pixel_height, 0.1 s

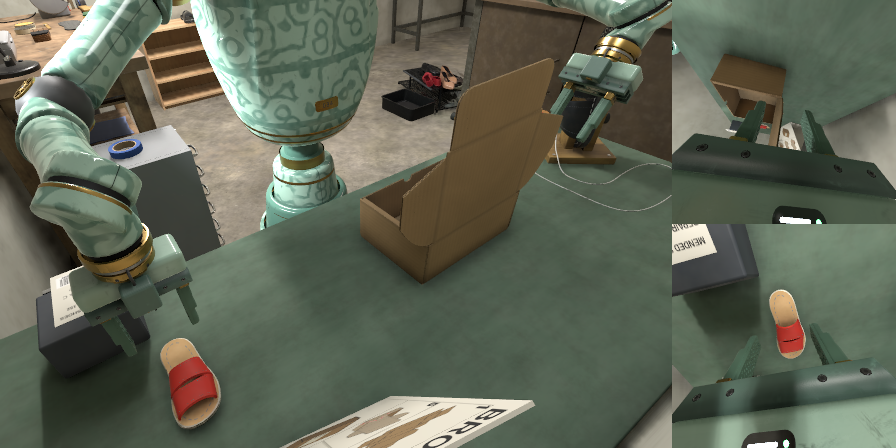R -245 408 305, -1 100 1, 82 0 57, 70. L 399 323 649, -50 79 -36, 60 1 -80, 51. Base. Camera 502, -3 63 78, 100 5 0

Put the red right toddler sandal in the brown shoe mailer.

R172347046500496500500 L565128179 B500500500
